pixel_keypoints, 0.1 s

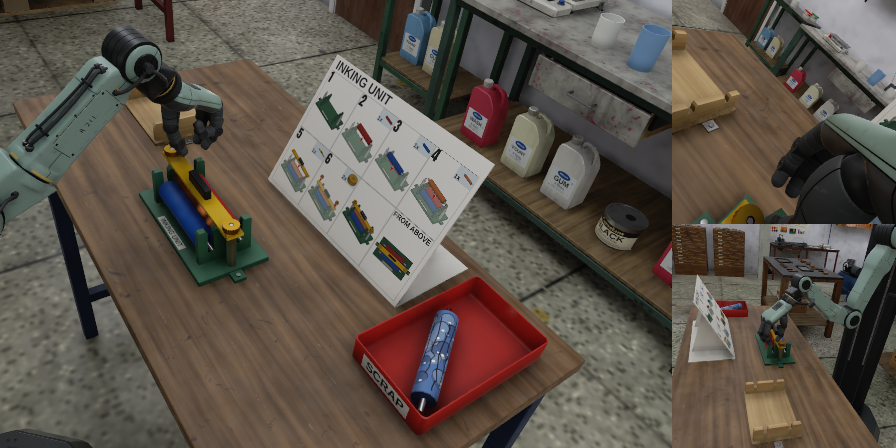R -282 -156 1135, -12 74 66, 61 -47 64, 28, tips 18 35 148, 31 82 150, 8 82 150, -13 49 79. Camera 776, 12 -75 -66

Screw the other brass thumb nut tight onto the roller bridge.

R344300490336391488359374493t499490502r500500500
